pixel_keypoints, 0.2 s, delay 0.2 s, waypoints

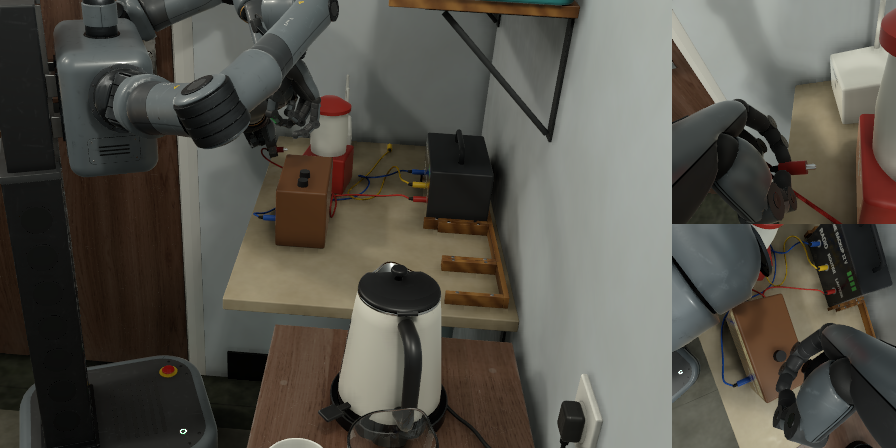R -108 -187 1514, -45 89 10, 75 31 59, 0, tips 17 40 107, 24 50 109, 6 44 69, -15 69 117. L -145 -164 1813, 29 76 58, 35 48 -80, 0, tips 16 -34 107, 25 -55 109, 6 -45 63, -14 -43 57. Base. Camera 798, 5 -88 -48

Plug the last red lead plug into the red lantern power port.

R467237524441321529449326529t500501499i500498499m500500500r500503503 L411335519430401521428394520t505483492i499518486m500500500r500500500 B500500501
